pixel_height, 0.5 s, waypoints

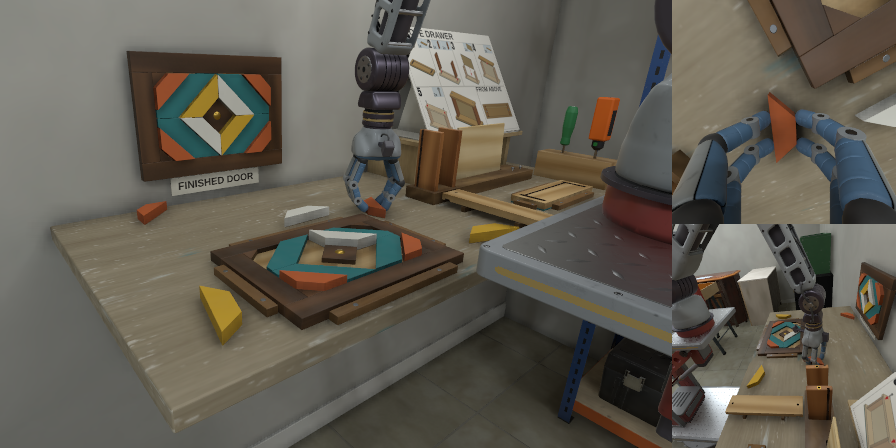R 82 263 860, -1 100 0, -98 -1 -20, 26, tips 18 -21 146, 18 20 147, -18 22 146, -18 -20 147. Camera 287, 1 34 94, 100 -4 0

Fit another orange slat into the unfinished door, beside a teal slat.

R368183062500501500482t500511496i500484495m500484495r500516494
